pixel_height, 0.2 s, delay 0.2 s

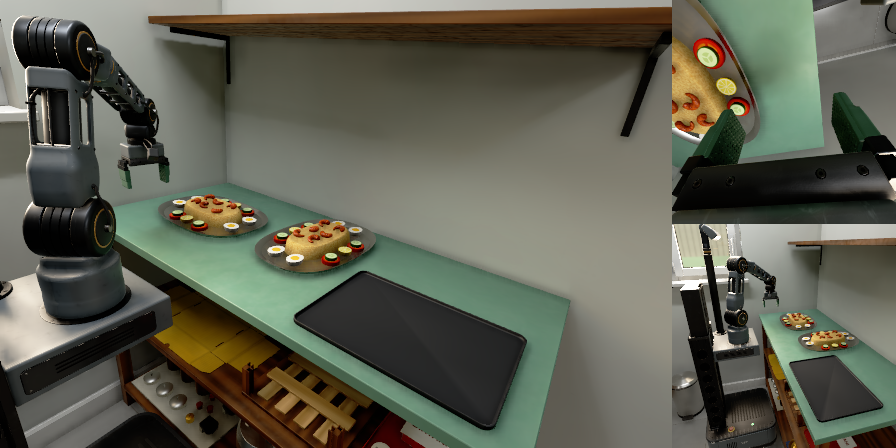R -512 322 1015, 0 100 -1, -64 0 -77, 94. Base. Camera 495, 3 38 93, 100 -8 0

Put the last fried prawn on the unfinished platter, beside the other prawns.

done
